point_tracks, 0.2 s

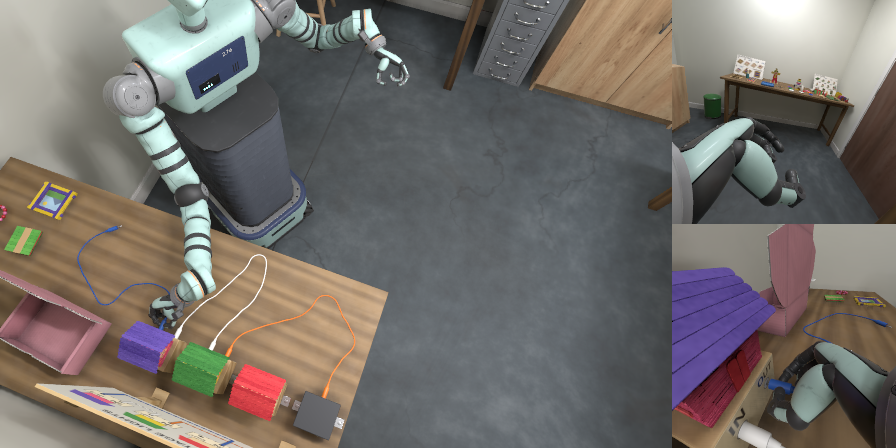R -474 279 1156, -19 89 42, -92 -30 23, 2, tips 14 27 90, 16 45 93, 5 38 53. L 166 -409 1264, -5 99 16, -100 -5 1, 17, tips 14 -19 90, 14 -60 92, 5 -37 63. Base. Camera 1210, 0 -38 -92
0: (161.7, 289.0, 1.105)
1: (164.4, 326.8, 1.153)
2: (157.6, 323.8, 1.158)
3: (0.014, 0.027, 0.090)
4: (0.016, 0.045, 0.093)
5: (0.005, 0.038, 0.053)
10: (393.5, 43.5, 1.245)
11: (384.4, 85.6, 1.265)
12: (396.8, 86.2, 1.264)
13: (0.014, -0.019, 0.090)
14: (0.014, -0.060, 0.092)
15: (0.005, -0.037, 0.063)
base: (0.000, 0.000, 0.000)

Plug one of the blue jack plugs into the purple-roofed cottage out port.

0: (160.9, 290.3, 1.104)
1: (163.4, 327.8, 1.152)
2: (157.3, 325.2, 1.157)
3: (0.015, 0.028, 0.090)
4: (0.016, 0.043, 0.092)
10: (393.4, 43.6, 1.245)
11: (384.3, 85.8, 1.264)
12: (396.8, 86.4, 1.264)
13: (0.014, -0.018, 0.091)
14: (0.014, -0.060, 0.091)
15: (0.005, -0.037, 0.064)
